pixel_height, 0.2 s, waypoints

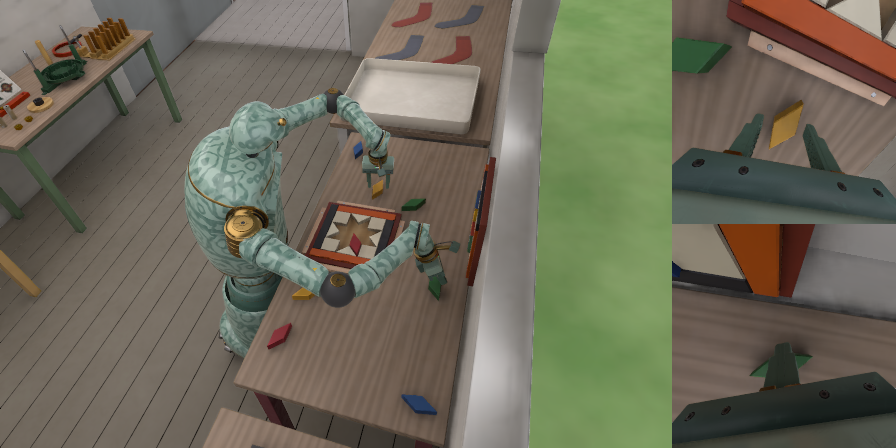R 224 1189 822, 40 91 -12, 4 -15 -99, 0. L 54 1184 1267, -1 100 1, -99 -1 15, 56. Base. Camera 1242, -7 74 67, 100 9 0

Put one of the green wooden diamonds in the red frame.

R440279055489466513500 L378183058 B500500500
